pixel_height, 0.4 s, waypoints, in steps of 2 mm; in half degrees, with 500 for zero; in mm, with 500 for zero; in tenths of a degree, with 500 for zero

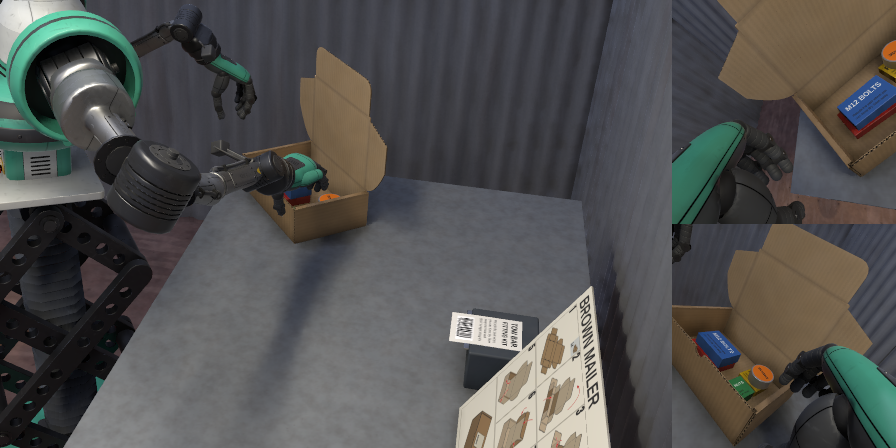R -46 817 1415, 4 91 40, 54 -36 76, 63, tips 15 8 125, 21 86 125, 4 86 125, -13 86 121, -28 88 109. L -192 794 1722, -8 100 -3, -91 -9 -39, 30, tips 15 -25 124, 21 -69 125, 4 -69 125, -12 -70 121, -28 -72 109. Base. Camera 1727, 2 53 85, 100 -4 0

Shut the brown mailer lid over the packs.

R336193455529515539501t500500500i500500500m500500500r500500500l500500500 L231112466t500500500i500500500m500500500r500500500l500500500 B500500500
